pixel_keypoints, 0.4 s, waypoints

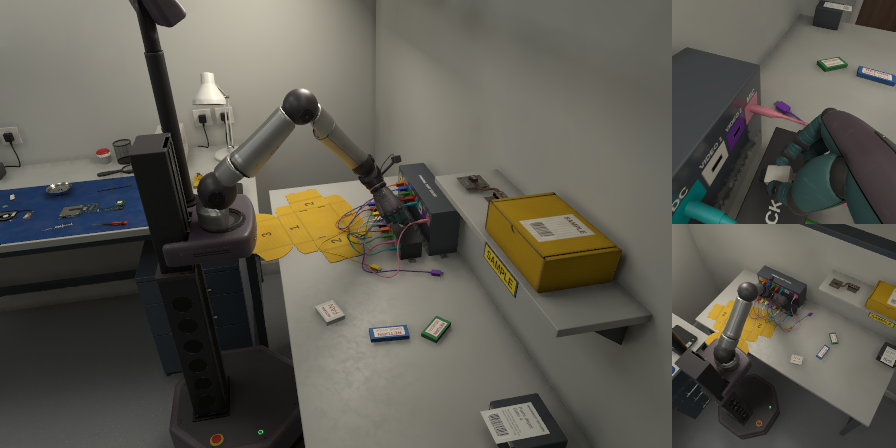R 231 -9 1652, 53 67 52, 18 52 -84, 7, tips 14 31 125, 16 61 127, 7 45 63, -11 44 55, -22 42 50. Base. Camera 1819, -4 -85 -53

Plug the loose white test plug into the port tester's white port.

R551460501567495499568500504t503524492i503478492m500500500r500500500l500500500
